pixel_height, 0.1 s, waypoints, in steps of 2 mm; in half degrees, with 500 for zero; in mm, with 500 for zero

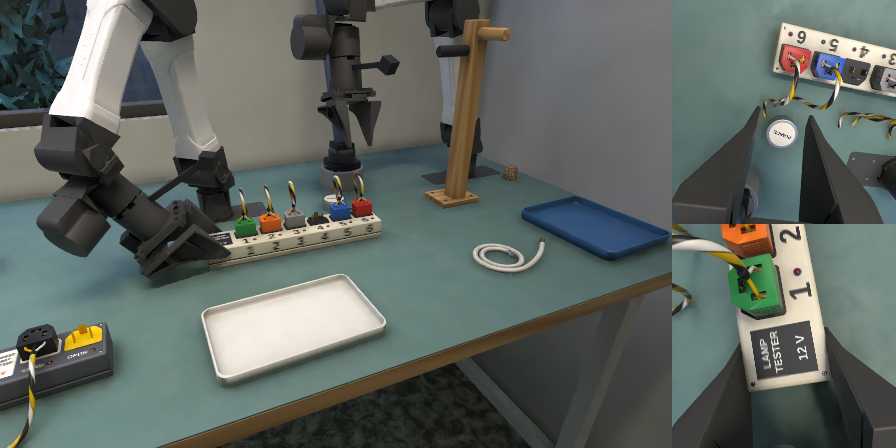R -189 324 586, 57 80 22, 35 0 -94, 60. L 41 197 728, 6 97 -23, -93 -3 -37, 37. Camera 1156, 0 45 89, 100 1 0

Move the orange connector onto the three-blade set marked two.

R184250416499497501490 L364137481502501496500
